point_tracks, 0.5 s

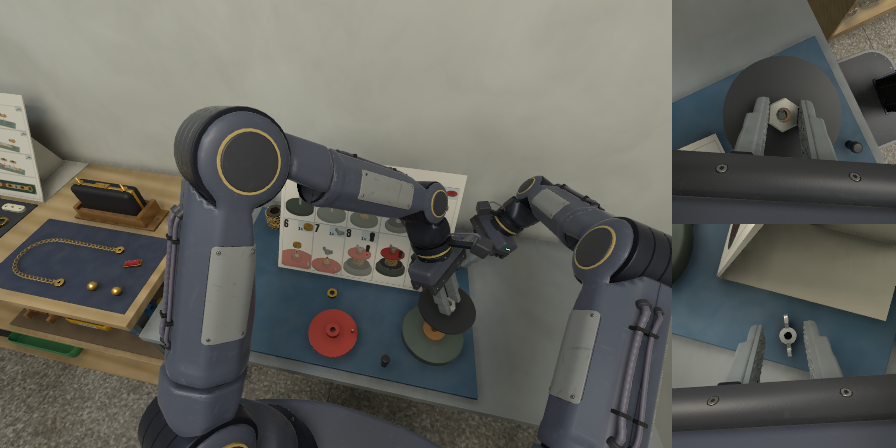R 322 82 809, -49 63 60, -14 -74 66, 34. L 217 149 611, 37 83 42, -67 55 -49, 25. Base. Camera 728, 0 -66 -75
0: (499.9, 225.8, 0.737)
1: (466.2, 263.9, 0.792)
2: (457.7, 246.8, 0.827)
10: (433.4, 251.4, 0.560)
11: (442.2, 309.0, 0.600)
12: (454.0, 293.1, 0.622)
base: (0.000, 0.000, 0.000)

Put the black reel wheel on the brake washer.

0: (499.9, 225.8, 0.737)
1: (466.2, 263.9, 0.792)
2: (457.8, 246.9, 0.827)
10: (429.6, 260.2, 0.581)
11: (441.7, 310.8, 0.627)
12: (446.7, 303.9, 0.637)
